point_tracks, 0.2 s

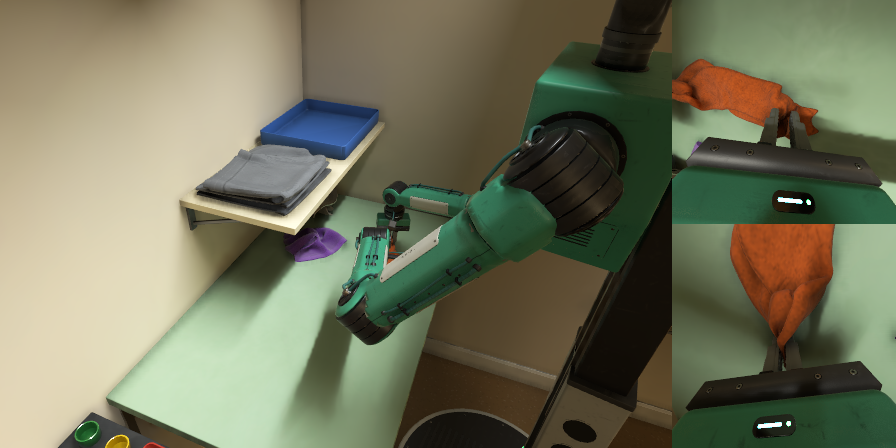R 196 72 1568, -2 83 56, -100 -2 -1, 6. L 122 182 1320, 9 66 74, -36 71 -60, 17. Base. Camera 953, 2 -83 -56
0: (392.7, 215.0, 1.501)
1: (393.3, 243.1, 1.569)
2: (386.1, 243.0, 1.568)
10: (374.7, 259.4, 1.231)
11: (373.6, 288.3, 1.309)
12: (377.4, 278.6, 1.331)
base: (0.000, 0.000, 0.000)

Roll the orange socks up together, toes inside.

0: (392.7, 215.2, 1.501)
1: (393.2, 243.2, 1.569)
2: (386.2, 243.1, 1.568)
10: (374.6, 259.6, 1.230)
11: (372.2, 292.2, 1.300)
12: (378.7, 275.2, 1.339)
